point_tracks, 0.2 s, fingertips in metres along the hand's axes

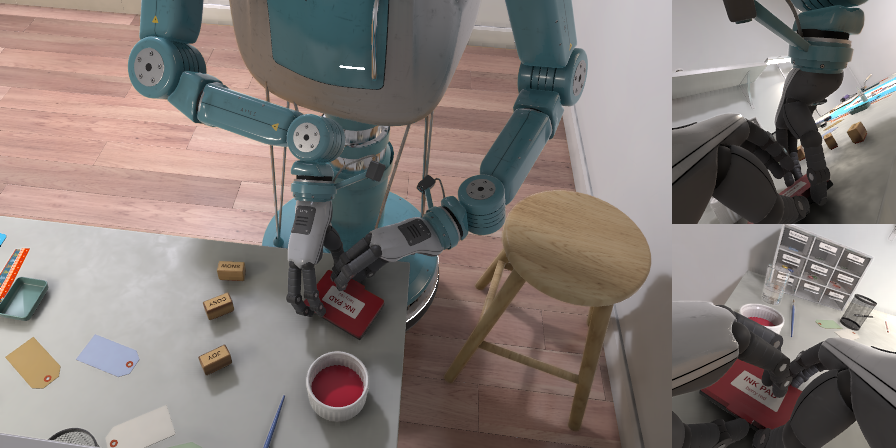R -9 96 891, 31 77 56, -51 63 -59, 60, tips 15 14 125, 22 86 126, 4 92 125. L 20 78 883, -65 62 43, 58 3 82, 32, tips 15 -23 124, 21 -70 125, 4 -70 125. Camera 755, 1 -66 -75
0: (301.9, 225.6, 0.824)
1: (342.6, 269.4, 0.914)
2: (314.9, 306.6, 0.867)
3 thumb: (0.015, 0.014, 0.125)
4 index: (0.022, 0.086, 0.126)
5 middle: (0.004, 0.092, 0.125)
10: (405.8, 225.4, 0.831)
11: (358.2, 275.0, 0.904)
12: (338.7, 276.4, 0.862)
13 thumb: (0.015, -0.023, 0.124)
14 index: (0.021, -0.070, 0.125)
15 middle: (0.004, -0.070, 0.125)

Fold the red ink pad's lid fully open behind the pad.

0: (302.1, 226.4, 0.825)
1: (340.2, 273.3, 0.911)
2: (318.1, 303.2, 0.873)
3 thumb: (0.017, 0.048, 0.115)
4 index: (0.020, 0.062, 0.123)
5 middle: (0.005, 0.074, 0.123)
10: (405.5, 225.8, 0.831)
11: (357.7, 275.5, 0.903)
12: (338.8, 276.8, 0.862)
13 thumb: (0.014, -0.025, 0.124)
14 index: (0.021, -0.071, 0.125)
